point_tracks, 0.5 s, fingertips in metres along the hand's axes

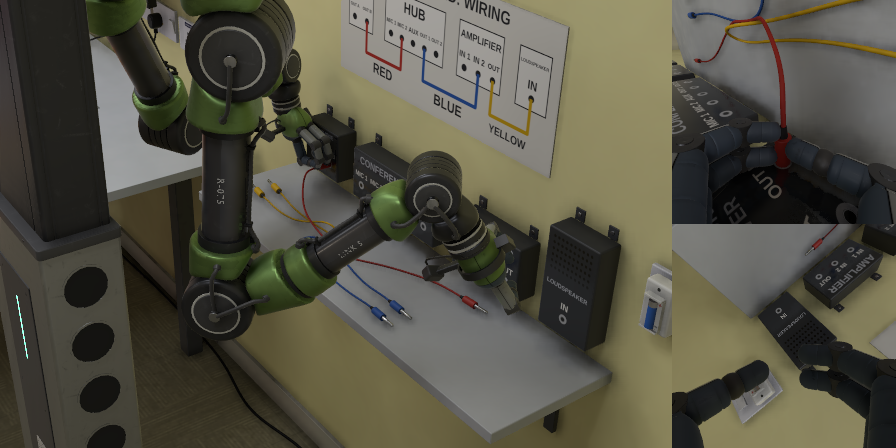R 248 74 1495, 46 27 85, -27 -86 43, 23, tips 0 -21 129, 12 19 131, -12 19 131. L -29 -116 2181, 51 85 -8, -35 29 89, 4, tips 0 10 125, 12 -11 130, -12 -12 130. Base. Camera 1070, 1 -86 -50
0: (478.5, 253.5, 1.394)
1: (511.9, 287.5, 1.486)
2: (501.7, 261.1, 1.505)
3 thumb: (0.000, -0.021, 0.129)
4 index: (0.012, 0.019, 0.131)
5 middle: (-0.012, 0.019, 0.131)
10: (292.1, 119.6, 2.190)
11: (319.4, 169.9, 2.192)
12: (323.2, 166.0, 2.171)
13 thumb: (0.000, 0.010, 0.125)
14 index: (0.012, -0.011, 0.130)
15 middle: (-0.012, -0.012, 0.130)
base: (0.000, 0.000, 0.000)

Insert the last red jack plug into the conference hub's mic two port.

0: (478.5, 253.6, 1.394)
1: (512.0, 287.5, 1.486)
2: (501.7, 261.0, 1.505)
4 index: (0.012, 0.020, 0.131)
5 middle: (-0.012, 0.020, 0.131)
10: (291.7, 119.0, 2.191)
11: (317.4, 170.8, 2.202)
12: (324.7, 163.6, 2.162)
13 thumb: (0.000, 0.022, 0.130)
14 index: (0.012, -0.021, 0.131)
15 middle: (-0.012, -0.021, 0.131)
